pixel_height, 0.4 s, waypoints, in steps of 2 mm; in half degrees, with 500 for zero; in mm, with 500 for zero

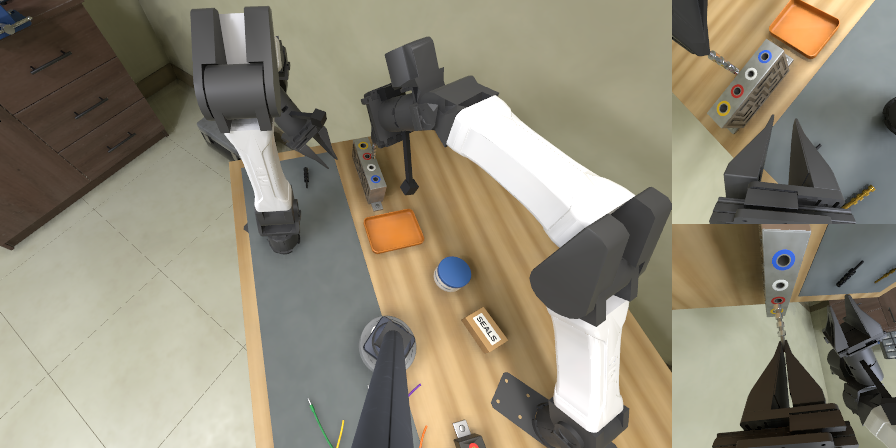R 84 484 458, -35 68 64, -88 1 -48, 4. L -15 540 449, 57 78 -25, -69 30 -66, 26. Camera 1426, 0 88 47, 100 0 0

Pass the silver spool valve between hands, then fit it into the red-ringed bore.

R369140462500500500496 L328159443500500500500
